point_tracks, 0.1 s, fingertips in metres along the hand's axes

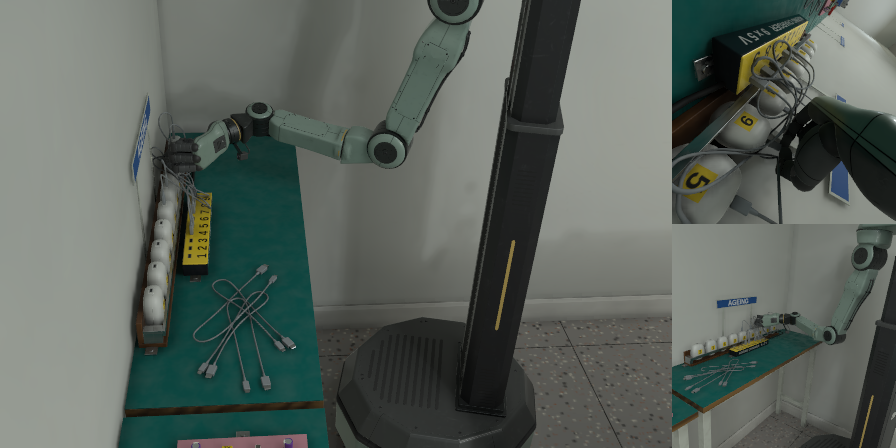R -423 -163 1967, -100 7 6, -1 58 -82, 0, tips 21 47 129, 26 63 132, 8 54 76, -13 52 67. Base. Camera 1114, 4 -83 -56
0: (210.5, 152.7, 1.960)
1: (162.8, 154.1, 1.975)
2: (161.3, 158.3, 1.959)
3 thumb: (0.021, 0.047, 0.129)
4 index: (0.026, 0.063, 0.132)
5 middle: (0.008, 0.054, 0.076)
6 ring: (-0.013, 0.052, 0.067)
base: (0.000, 0.000, 0.000)

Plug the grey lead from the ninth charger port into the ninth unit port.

0: (211.2, 154.3, 1.963)
1: (163.6, 155.9, 1.978)
2: (162.1, 160.1, 1.962)
3 thumb: (0.023, 0.056, 0.124)
4 index: (0.027, 0.054, 0.126)
5 middle: (0.008, 0.053, 0.076)
